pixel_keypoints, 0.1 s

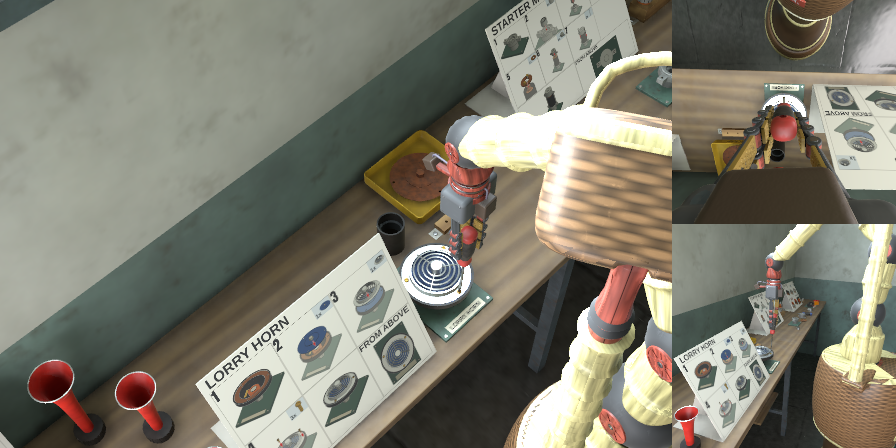R 231 34 1552, 7 58 81, -68 62 -38, 30. Base. Camera 1552, -7 -57 -82

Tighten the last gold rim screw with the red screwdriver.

R630464498628517495623530501 B500500500
